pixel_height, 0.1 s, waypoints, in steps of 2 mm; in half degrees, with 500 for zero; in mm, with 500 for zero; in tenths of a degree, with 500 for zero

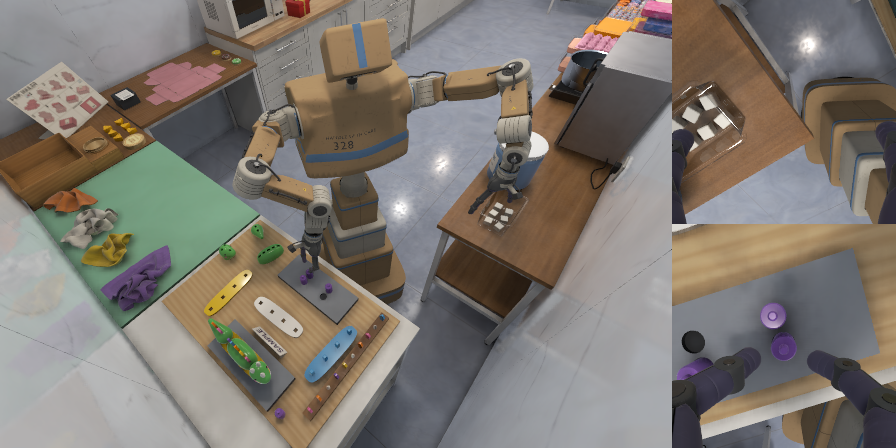R -167 1002 601, -23 96 -13, -50 0 87, 33, tips 0 -25 146, 0 25 147. L 479 874 737, 0 100 0, -96 0 -29, 126, tips 0 75 146, 0 -74 147. Base. Camera 1915, -5 79 61, 100 7 0

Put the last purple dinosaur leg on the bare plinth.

R307264457501500499499t500500500i500500500 L490204521500500500500 B504500513
